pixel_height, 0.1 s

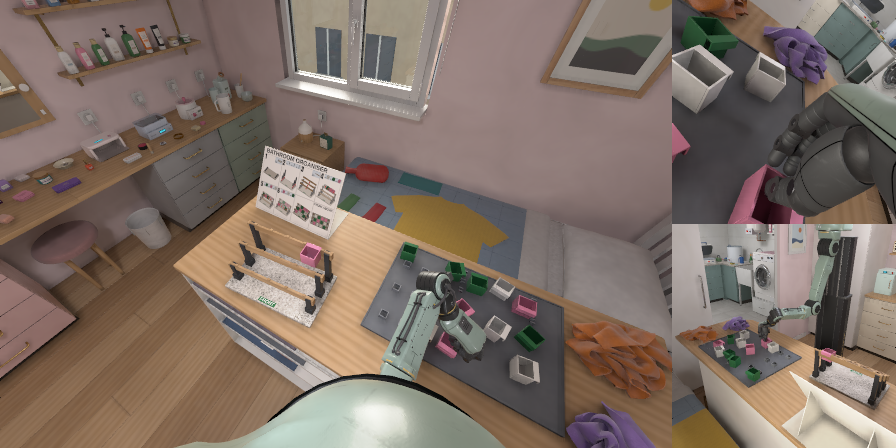R 376 841 282, 6 100 -6, 75 -9 -66, 11, tips 20 41 149, 31 71 150, 8 73 149, -13 48 79. Base. Camera 904, 0 73 68, 100 0 0

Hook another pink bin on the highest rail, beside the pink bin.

R458345056500500500491t500506500i500495500m500497500r500500500
